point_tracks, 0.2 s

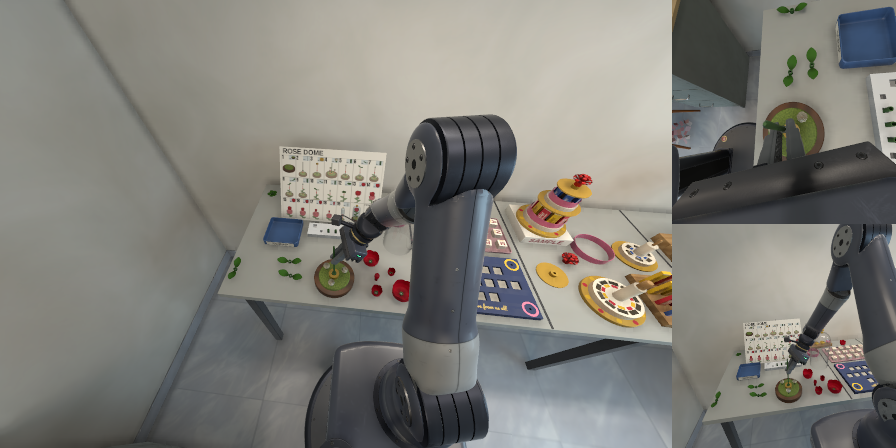R -3 110 739, -55 60 58, -15 -76 64, 9. Base. Head 6 50. Camera 779, 0 -64 -77
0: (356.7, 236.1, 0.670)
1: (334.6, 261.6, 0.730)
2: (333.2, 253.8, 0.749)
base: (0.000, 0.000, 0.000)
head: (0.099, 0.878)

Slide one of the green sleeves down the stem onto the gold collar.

0: (356.5, 236.9, 0.673)
1: (334.4, 261.8, 0.734)
2: (333.2, 254.6, 0.751)
